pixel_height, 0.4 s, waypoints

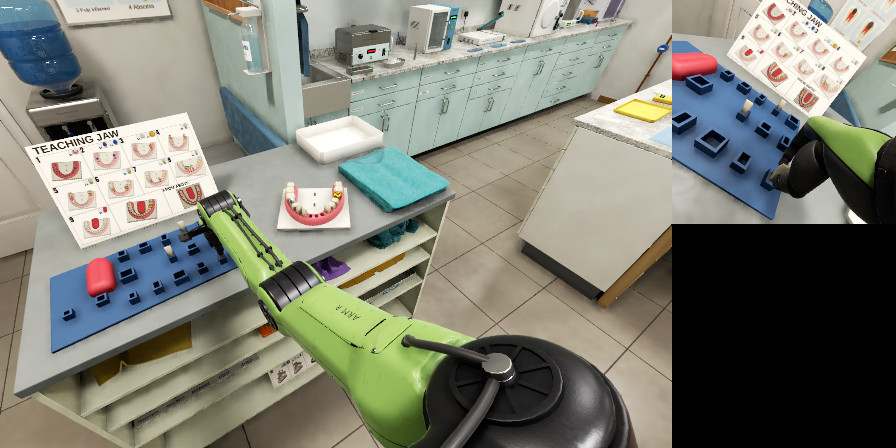R -317 600 572, -1 100 0, -58 0 81, 4, tips 15 33 124, 16 60 126, 6 44 70, -10 41 62. Base. Head -42 42. Camera 663, 0 67 74, 100 0 0

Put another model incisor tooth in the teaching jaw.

R214239092500500500496t501506499i501494498m500500500r500501500 B500500500
